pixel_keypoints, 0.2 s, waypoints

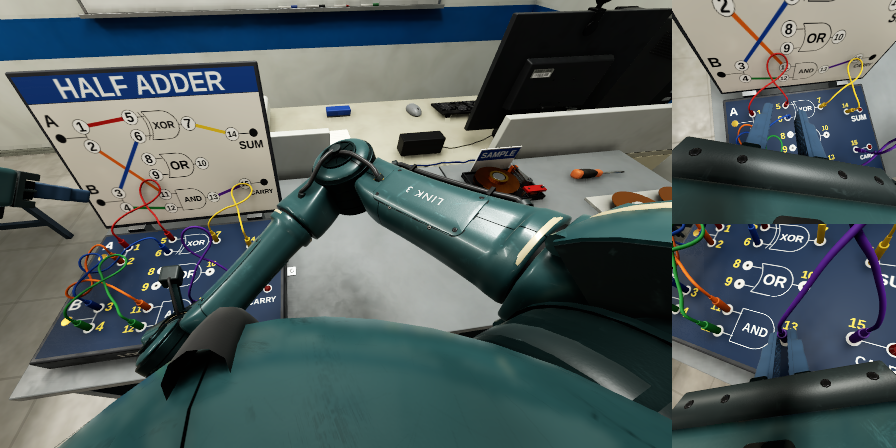R -269 162 469, -42 6 91, 80 -46 39, 11. L -446 -50 405, 12 3 99, 98 16 -12, 30. Base. Head -22 50. Camera 537, 0 -64 -77

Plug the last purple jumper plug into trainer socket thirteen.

R355655513357629514368620505 L126432501 B500500500
